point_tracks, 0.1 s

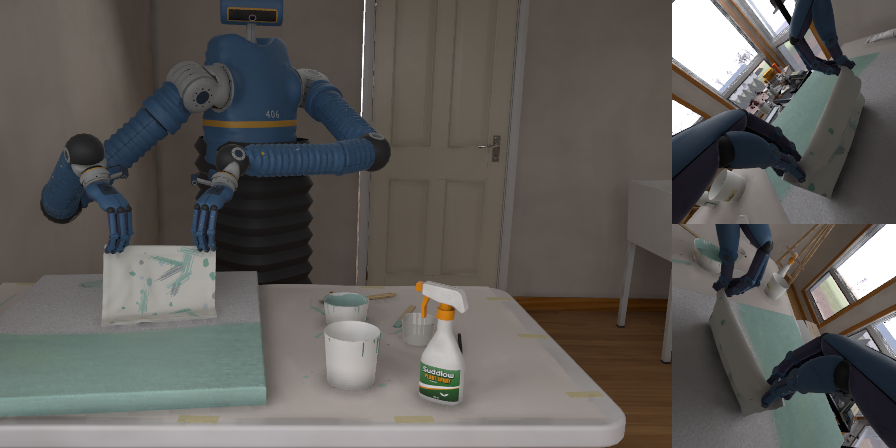R -501 54 1449, -2 98 20, 75 15 -64, 4, tips 15 20 145, 23 39 141, 5 39 141, -10 42 138. L -317 53 1516, -10 99 5, 18 -3 98, 3, tips 15 -22 145, 23 -41 142, 7 -41 142, -10 -41 138. Camera 567, 2 -98 -21
0: (114.1, 195.0, 1.425)
1: (113.7, 245.8, 1.457)
2: (119.3, 247.7, 1.442)
3: (0.015, 0.020, 0.145)
4: (0.023, 0.039, 0.141)
5: (0.005, 0.039, 0.141)
6: (-0.010, 0.042, 0.138)
10: (207.5, 195.4, 1.510)
11: (204.7, 244.9, 1.528)
12: (200.9, 245.5, 1.505)
13: (0.015, -0.022, 0.145)
14: (0.023, -0.041, 0.142)
15: (0.007, -0.041, 0.142)
16: (-0.010, -0.041, 0.138)

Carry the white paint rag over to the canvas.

0: (116.2, 204.1, 1.463)
1: (116.2, 253.6, 1.494)
2: (120.8, 255.2, 1.482)
3: (0.015, 0.032, 0.146)
4: (0.020, 0.032, 0.138)
5: (0.006, 0.037, 0.140)
10: (204.6, 209.4, 1.549)
11: (202.9, 257.3, 1.569)
12: (199.7, 258.3, 1.550)
13: (0.015, -0.034, 0.145)
14: (0.020, -0.033, 0.139)
15: (0.006, -0.037, 0.140)
